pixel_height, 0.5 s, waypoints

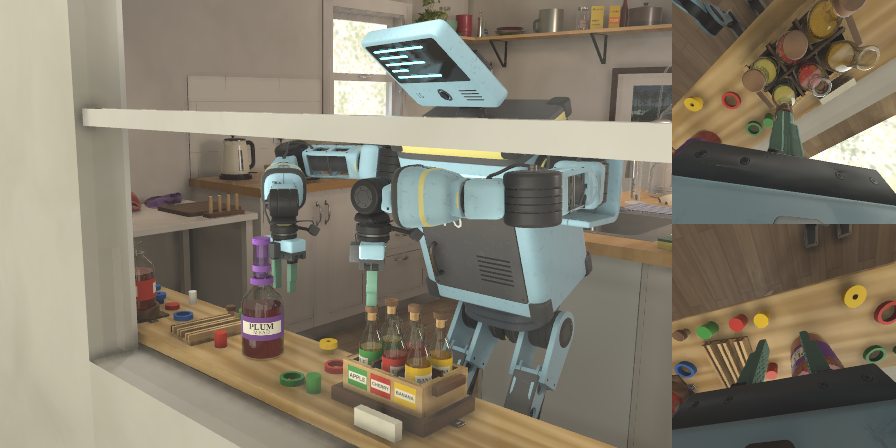R -127 458 1693, 0 100 0, 70 0 -72, 44. L 72 390 1337, -1 100 0, -10 0 -100, 0. Base. Camera 599, 0 18 98, 100 0 0

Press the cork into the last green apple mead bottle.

R271284133500491500500 L378289226500500499500 B500500500
